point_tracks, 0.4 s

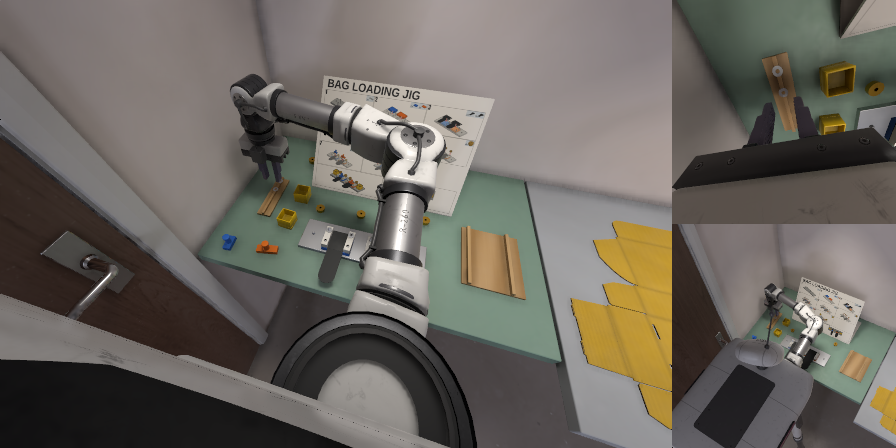R -181 -137 701, -1 60 80, 96 23 -16, 28. Base. Camera 1376, 0 -59 -81
0: (261.3, 137.3, 0.605)
1: (263.4, 172.9, 0.705)
2: (278.8, 176.2, 0.697)
base: (0.000, 0.000, 0.000)

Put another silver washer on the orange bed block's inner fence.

0: (261.9, 139.1, 0.610)
1: (263.7, 174.1, 0.710)
2: (279.1, 177.4, 0.702)
